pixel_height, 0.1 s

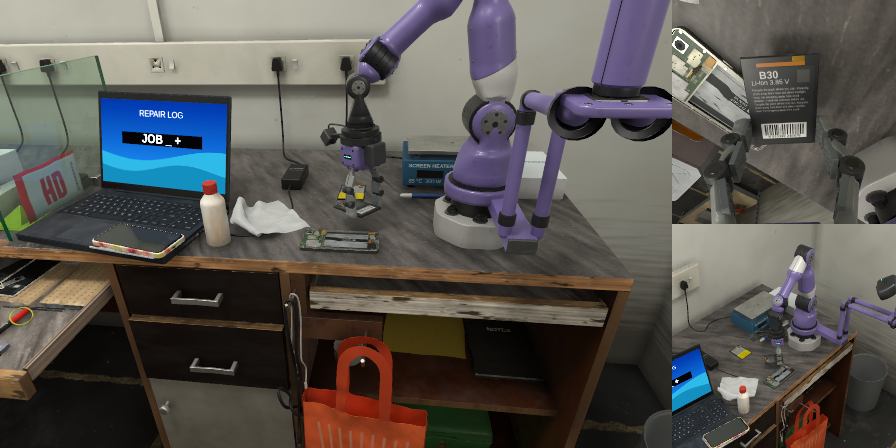R 43 338 707, 5 100 -5, 75 -1 66, 51. Camera 394, -1 47 88, 100 2 0

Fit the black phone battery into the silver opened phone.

R359211054498453499495
